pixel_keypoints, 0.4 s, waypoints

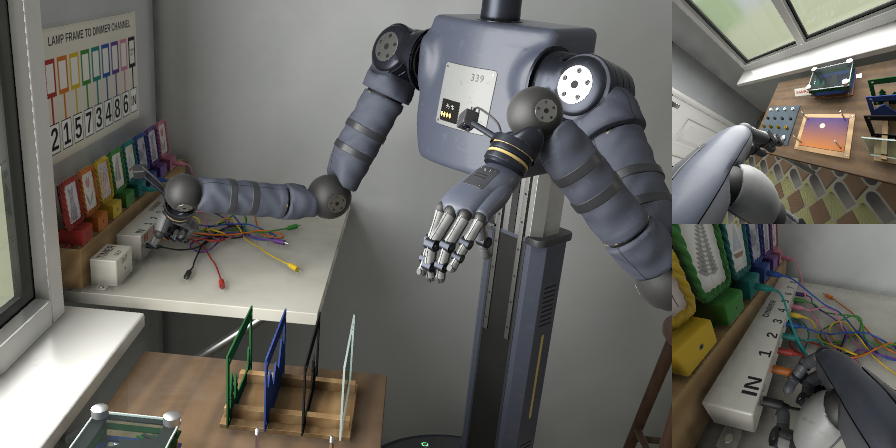R -389 44 1645, -53 75 39, 22 -32 92, 8, tips 16 31 106, 18 63 108, 6 44 70, -10 41 62, -22 40 55. L 165 49 1029, -5 94 34, 79 -17 59, 96, tips 15 12 123, 21 -106 124, 4 -106 125, -13 -107 122, -28 -104 102. Base. Camera 646, 5 -94 -34

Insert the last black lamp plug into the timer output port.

R365421486338494475337488471t501500500i500500500m500499504r500500503l501499504 L629426500 B500500500
